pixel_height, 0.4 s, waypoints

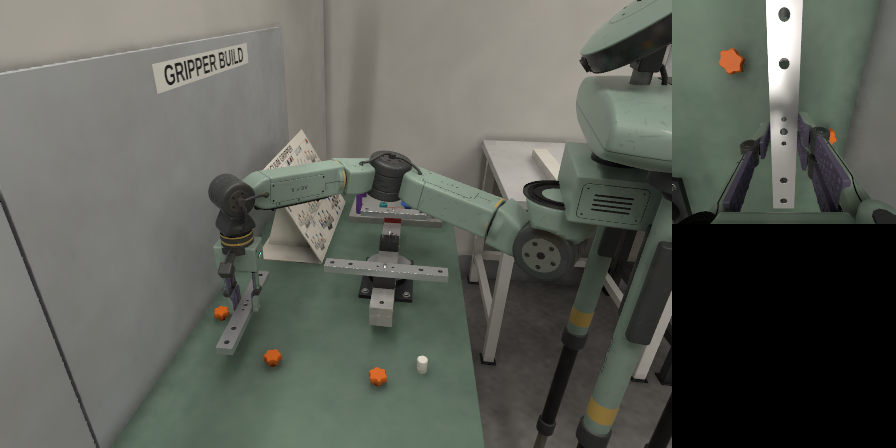R -198 561 749, 0 100 0, -99 0 13, 32. Base. Camera 644, -1 45 89, 100 1 0

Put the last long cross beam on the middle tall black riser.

R277260158500463500488 B500500500
